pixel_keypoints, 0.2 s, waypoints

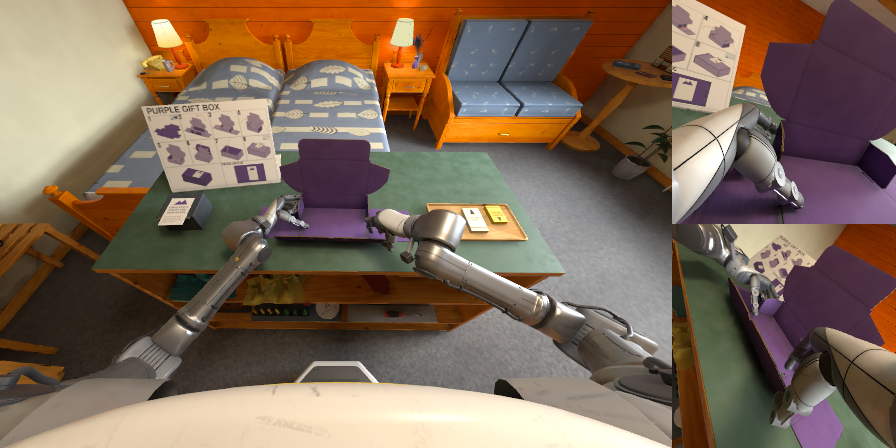R 126 44 688, -11 49 87, -62 -71 32, 23, tips 15 23 123, 17 78 123, 7 47 80, -10 43 72. L -111 -44 782, 82 11 56, 15 91 -40, 65, tips 10 2 135, 15 -111 134, 7 -47 75, -11 -44 66. Base. Head 0 52. Camera 629, 0 -61 -80

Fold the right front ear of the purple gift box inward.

R551489526543524524535513516t501500500i500500500m500500500r500500500 L435476510470496517467470506t499497500i501507502m500500498r500499498 B500500500
